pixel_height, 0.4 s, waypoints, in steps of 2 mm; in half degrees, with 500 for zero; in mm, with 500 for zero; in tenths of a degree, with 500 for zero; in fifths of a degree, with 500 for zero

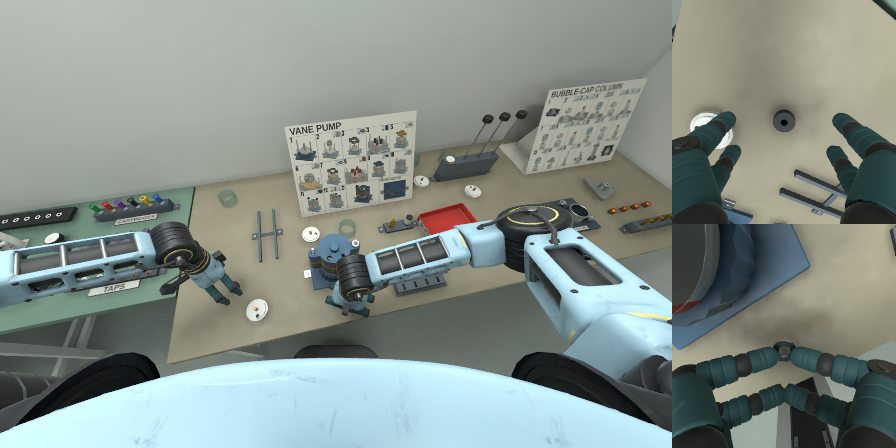R 35 647 154, -1 100 0, 95 1 -31, 8, tips 19 -12 109, 19 13 109, -19 6 108, -19 -6 108. L -307 599 198, 0 100 0, -66 0 75, 89, tips 18 53 131, 19 -52 131, -19 -52 131, -19 52 132. Base. Head 0 57. Camera 1448, 0 84 54, 100 0 0

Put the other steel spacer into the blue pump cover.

R342283465500500500492t500503498i500496497m500497498r500503498 L222281424500500500500i500500500m500500500r500500500 B500500500 E500500
